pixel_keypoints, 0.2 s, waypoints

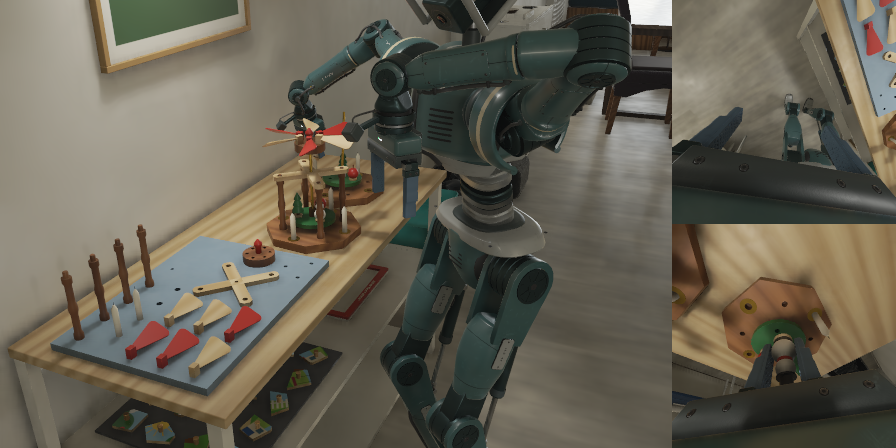R -58 -228 2147, 25 78 58, -58 -36 73, 29. L 98 -46 1164, 3 90 42, -37 -39 85, 110. Base. Camera 1613, -3 -91 -42

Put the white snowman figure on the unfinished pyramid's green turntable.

R484354512495403516491401506 L556358500 B500500500
